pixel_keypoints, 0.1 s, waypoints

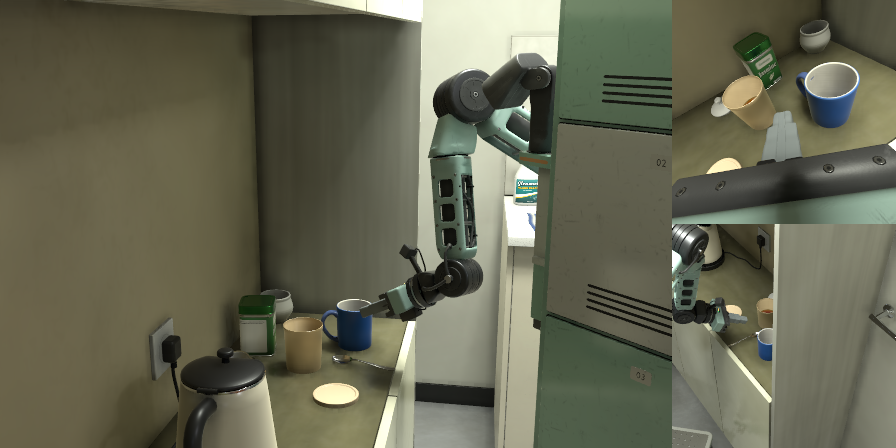R 64 180 1551, -76 35 54, 53 -14 83, 0. Camera 672, -1 -97 -24

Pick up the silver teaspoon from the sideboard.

R589649512532672494539661510
